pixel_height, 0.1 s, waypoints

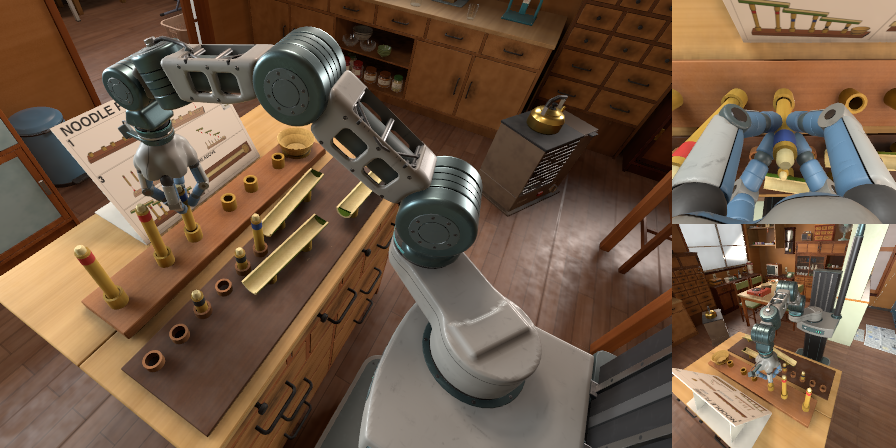R -292 547 541, 1 100 0, 97 -1 24, 16, tips 0 -16 157, 17 0 157, 0 18 158, -18 0 158. Base. Camera 694, 5 74 67, 100 -6 0

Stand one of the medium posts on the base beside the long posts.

R183205131500500503486t500514493i480500488m499476486r523500487 B500500500
